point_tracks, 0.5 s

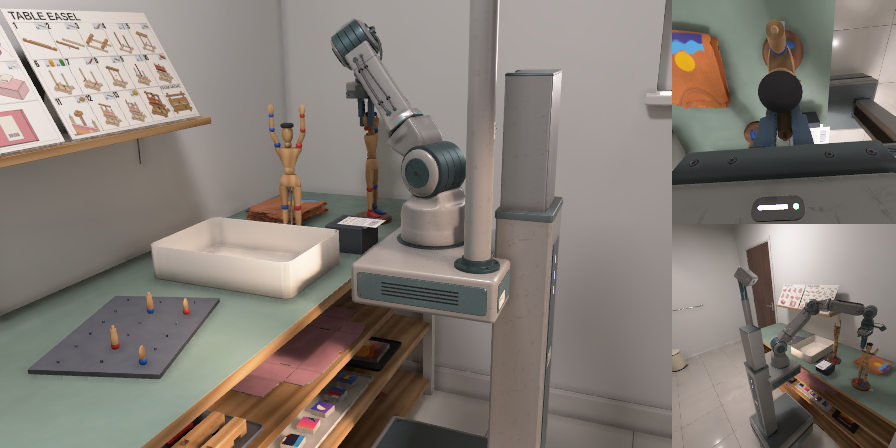R 93 -308 1975, 3 96 27, 90 9 -42, 15. Base. Camera 564, -3 -96 -27
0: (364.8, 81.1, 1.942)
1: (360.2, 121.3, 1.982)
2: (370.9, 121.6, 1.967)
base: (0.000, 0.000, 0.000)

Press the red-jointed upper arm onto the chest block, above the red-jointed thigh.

0: (364.9, 86.1, 1.947)
1: (362.5, 126.2, 1.984)
2: (368.7, 126.4, 1.975)
